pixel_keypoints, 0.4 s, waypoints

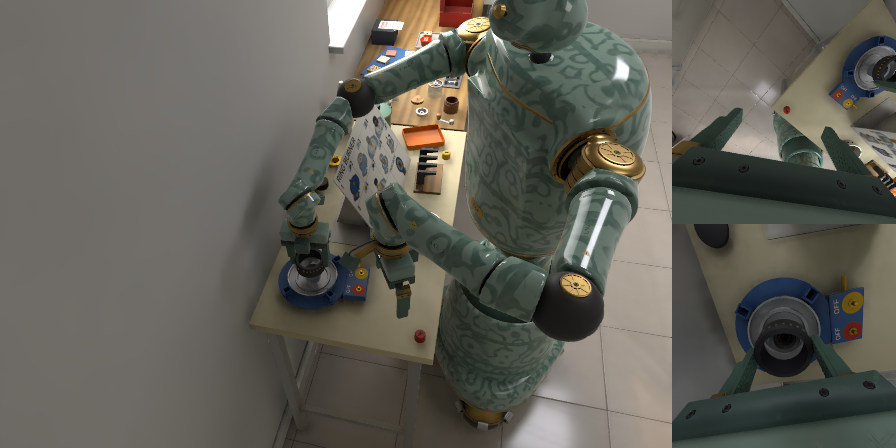R -65 88 1282, 7 67 74, 98 7 -16, 72. L 106 119 986, 7 67 74, -26 -70 67, 110. Base. Camera 1102, -7 -67 -74

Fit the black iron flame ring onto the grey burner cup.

R468514514458558512490563514 L555531500 B500500500
